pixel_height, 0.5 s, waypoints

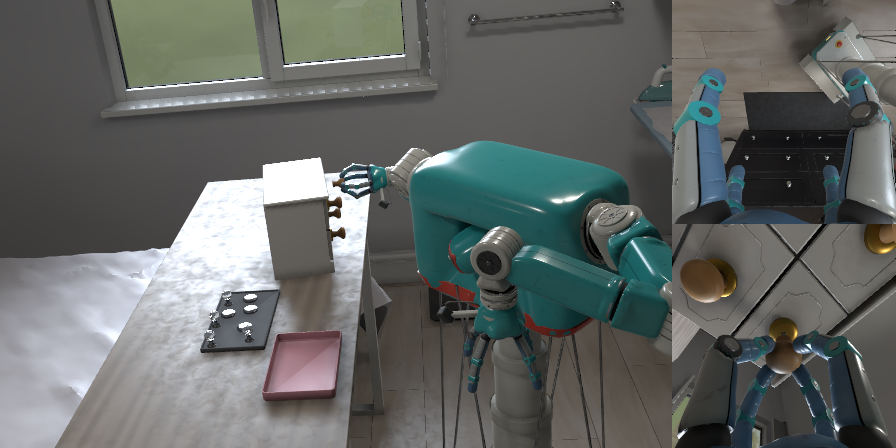R -71 888 2265, -100 -1 -9, 0 -100 4, 28, tips 0 -21 123, 21 0 122, 0 20 122, -21 0 122. L 193 812 1158, 0 100 0, -65 1 76, 126, tips 0 73 123, 73 0 123, 0 -73 123, -73 0 123. Base. Camera 1065, -4 41 91, 99 11 0

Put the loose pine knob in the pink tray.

R323159293503471473485t500510495i489500495m500487494r510499497 L500365253 B500500500
